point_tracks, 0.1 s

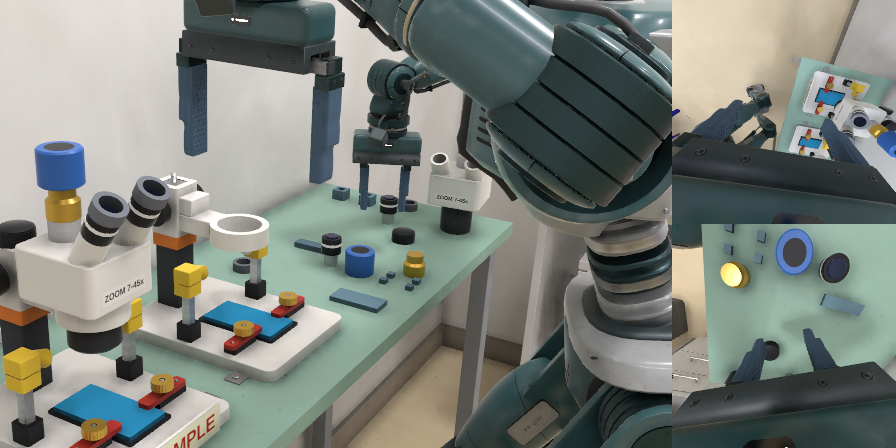R 79 -36 1457, -5 94 34, -100 -5 0, 53. L -64 -58 691, -5 93 35, -87 -21 44, 110. Base. Camera 541, 4 -94 -35
0: (386.5, 132.6, 1.416)
1: (403.2, 202.7, 1.457)
2: (360.2, 200.6, 1.457)
10: (257.9, -2.0, 0.649)
11: (190.4, 137.6, 0.720)
12: (325.4, 166.2, 0.663)
base: (0.000, 0.000, 0.000)

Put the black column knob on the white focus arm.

0: (402.6, 139.4, 1.458)
1: (419.6, 208.2, 1.495)
2: (376.2, 204.3, 1.505)
10: (258.0, -1.9, 0.648)
11: (190.4, 137.8, 0.719)
12: (325.5, 166.4, 0.662)
